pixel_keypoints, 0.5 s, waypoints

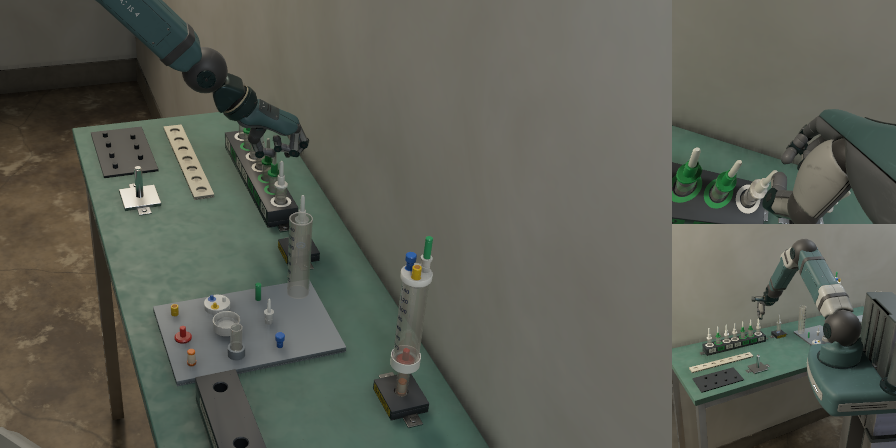R -101 -119 1696, 2 72 69, 100 -1 -2, 7, tips 18 31 106, 18 61 108, 6 44 65. Base. Camera 980, 6 -83 -56

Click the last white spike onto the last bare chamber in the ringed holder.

R392284469381368471416367471t496478511i497525510m500500509 B500500500
